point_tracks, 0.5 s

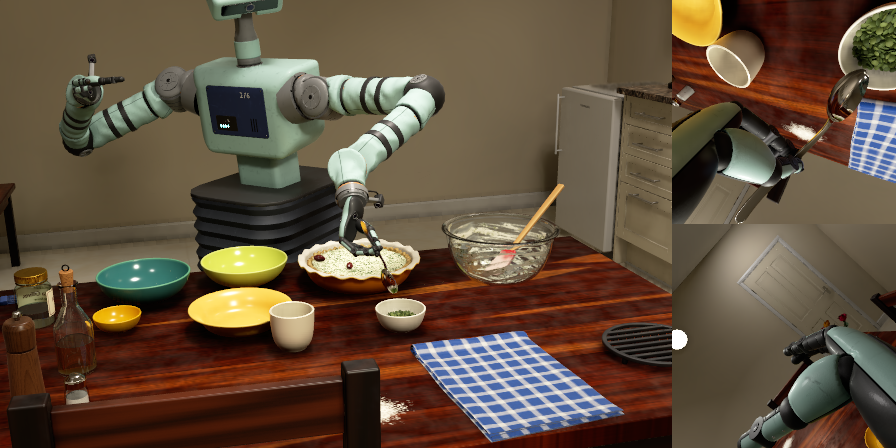R -516 -316 1807, 84 -5 -53, -51 24 -83, 81, tips 13 -10 103, 18 89 104, 3 90 105. L 74 45 1516, 62 44 -65, 67 -73 14, 0, tips 15 -36 104, 18 -45 106, 4 -44 105. Camera 1405, -3 -96 -28
0: (66.6, 88.1, 1.871)
1: (119.3, 78.5, 1.848)
2: (85.6, 83.0, 1.765)
3: (0.013, -0.010, 0.103)
4: (0.018, 0.089, 0.104)
5: (0.003, 0.090, 0.105)
10: (334.7, 219.1, 1.594)
11: (378.1, 243.4, 1.517)
12: (370.9, 251.3, 1.514)
13: (0.015, -0.036, 0.104)
14: (0.018, -0.045, 0.106)
15: (0.004, -0.044, 0.105)

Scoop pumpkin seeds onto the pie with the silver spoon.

0: (66.6, 88.1, 1.871)
1: (119.2, 78.5, 1.848)
2: (85.5, 83.0, 1.765)
10: (335.4, 221.9, 1.597)
11: (378.1, 245.0, 1.518)
12: (370.8, 253.0, 1.515)
13: (0.016, -0.065, 0.088)
14: (0.015, -0.020, 0.093)
15: (0.004, -0.034, 0.100)
